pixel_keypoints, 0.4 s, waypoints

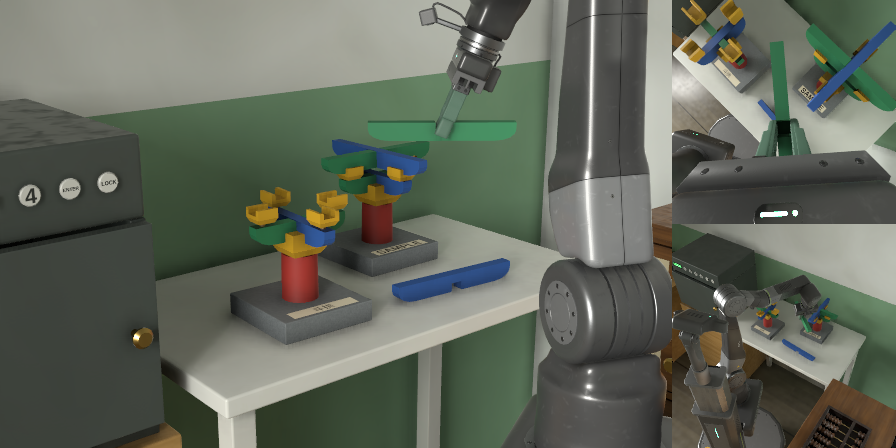R 163 -147 1462, -37 88 28, 4 -29 96, 18. Base. Camera 1310, -1 -96 -28

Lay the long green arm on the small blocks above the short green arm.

R554260459528380453522375441 B500500500
